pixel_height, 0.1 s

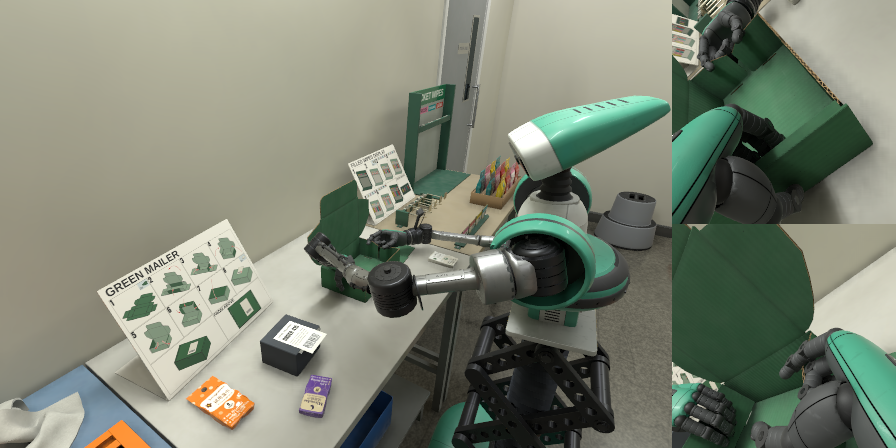R 145 683 1236, -58 7 -81, -82 -3 58, 32, tips 22 15 124, 17 80 126, 6 43 73, -10 41 65, -22 39 59. L 24 723 1045, 3 100 3, -61 4 -79, 25, tips 16 -30 123, 21 -70 125, 4 -70 125, -13 -67 122, -27 -69 110. Base. Camera 758, 0 43 90, 100 1 0

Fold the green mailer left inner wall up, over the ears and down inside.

R376246071499500501504t493497500i498502500m500500499r500500500l500500500 L343284035500500500481t500493498i500507499m500505499r500503500l500503500 B500500500
